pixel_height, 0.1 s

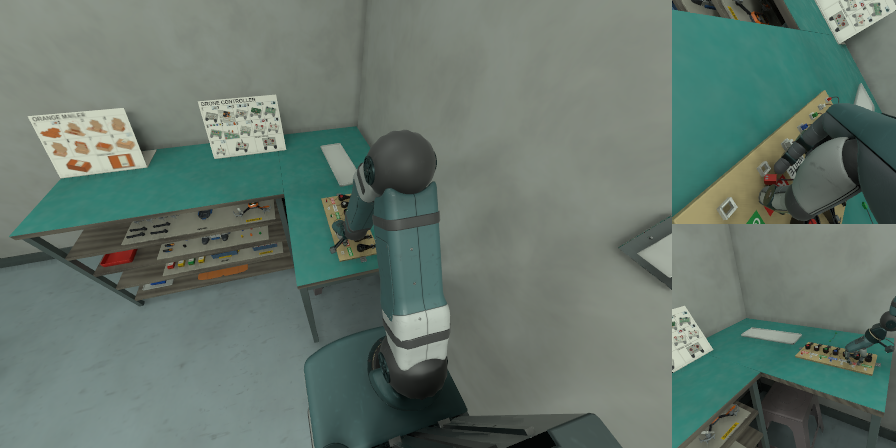R 28 721 538, 17 98 7, -45 2 89, 8, tips 15 30 125, 15 63 126, 6 44 74. Base. Head -14 49. Camera 746, 0 75 66, 100 0 0

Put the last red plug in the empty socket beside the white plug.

R342240026500500500501t500499499i501500500m500499499 B500500500
